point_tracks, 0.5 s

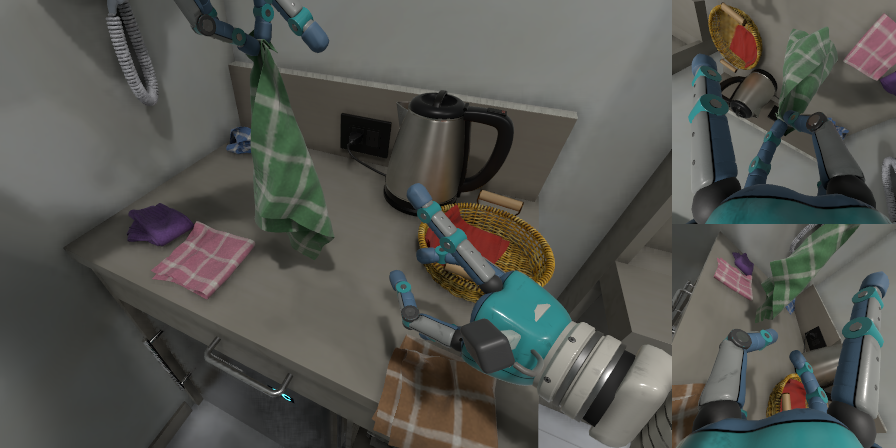R 77 44 314, -61 -38 69, 77 -50 41, 23, tips 0 -18 123, 91 0 113, 0 18 123, -96 0 108. L -73 -173 290, 36 48 80, -61 77 -18, 0, tips 0 9 124, 85 0 117, 0 -4 123, -76 0 122. Base. Head 13 41. Camera 533, 0 -75 -66
0: (544.0, 347.8, 0.231)
1: (398.5, 280.8, 0.305)
2: (428.0, 256.1, 0.322)
3: (0.000, -0.018, 0.123)
4: (0.091, 0.000, 0.113)
5: (0.000, 0.018, 0.123)
6: (-0.096, 0.000, 0.108)
10: (144.0, -156.0, 0.194)
11: (247.4, 40.2, 0.288)
12: (261.9, 25.7, 0.292)
13: (0.000, 0.009, 0.124)
14: (0.085, 0.000, 0.117)
15: (0.000, -0.004, 0.123)
16: (-0.076, 0.000, 0.122)
base: (0.000, 0.000, 0.000)
head: (0.218, 0.721)

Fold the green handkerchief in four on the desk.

0: (488.1, 344.7, 0.253)
1: (361.6, 275.3, 0.315)
2: (391.0, 253.8, 0.336)
3: (0.000, -0.019, 0.122)
4: (0.095, 0.000, 0.109)
6: (-0.097, 0.000, 0.108)
10: (135.0, -159.2, 0.189)
11: (244.9, 40.8, 0.283)
12: (258.4, 25.5, 0.288)
13: (0.000, -0.001, 0.118)
14: (0.085, 0.000, 0.118)
15: (0.000, 0.009, 0.115)
16: (-0.075, 0.000, 0.122)
head: (0.221, 0.722)
